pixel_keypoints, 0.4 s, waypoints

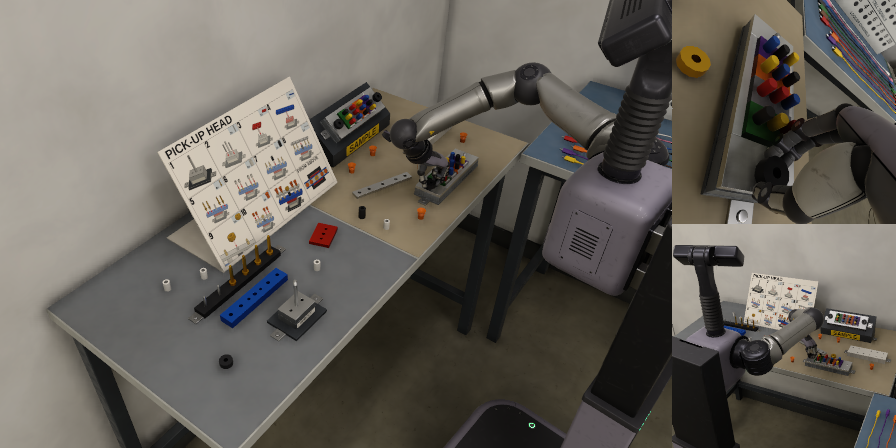R 241 -106 1562, 0 76 65, 91 -26 31, 18, tips 12 22 104, 20 52 105, 6 54 105, -8 35 47. Base. Camera 1833, 0 -76 -65

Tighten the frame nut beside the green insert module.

R599378499590435506597440492t502520494i498492497m499491496r500500500 B500500500
